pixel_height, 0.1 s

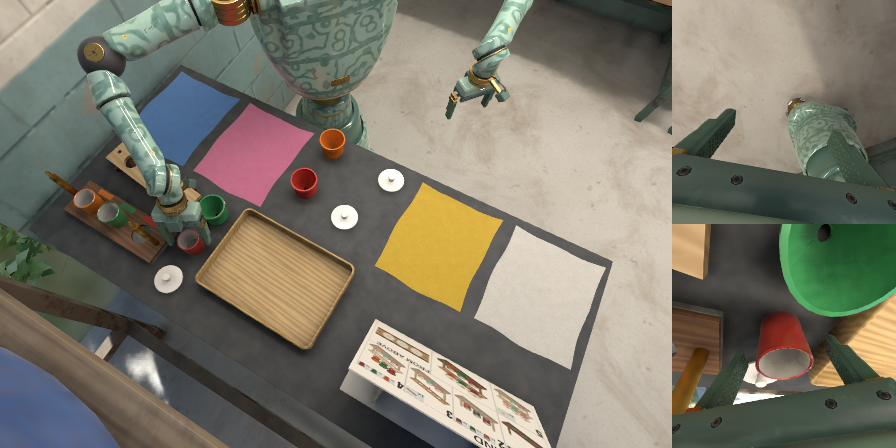R -422 982 371, 1 93 -38, 100 0 1, 91. L 372 949 775, 0 100 0, -93 0 -36, 110. Base. Camera 1035, -2 92 39, 100 2 0

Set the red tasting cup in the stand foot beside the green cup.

R189241044500500500500 L466107085 B500500500
